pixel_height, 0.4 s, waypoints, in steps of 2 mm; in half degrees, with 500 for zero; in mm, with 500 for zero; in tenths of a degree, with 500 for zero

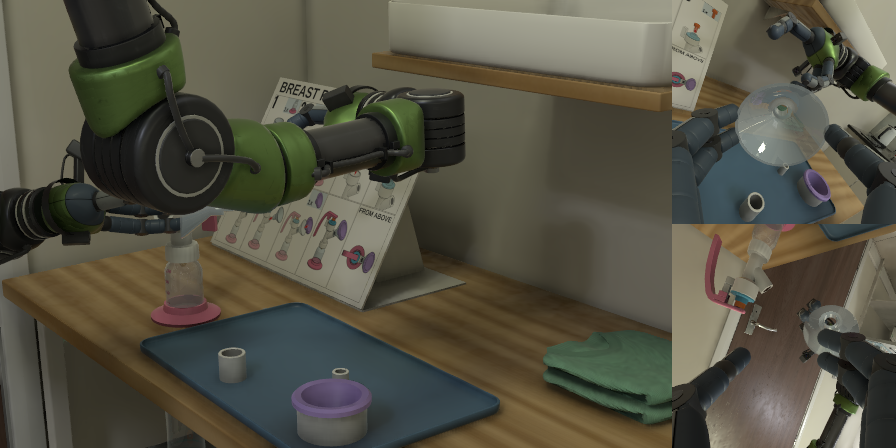R -84 280 1308, -86 38 34, -17 42 -89, 59, tips 0 -39 146, 12 37 147, -12 37 147. L -194 330 1273, 99 1 10, 10 -48 -87, 73, tips 0 44 145, 12 -46 147, -12 -45 146. Base. Camera 1334, -1 27 96, 100 2 0

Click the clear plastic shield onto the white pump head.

R236135534521485445501t500500500i500500500m500501500 L163202502501473551485t500489499i500509500m500509500 B500500500
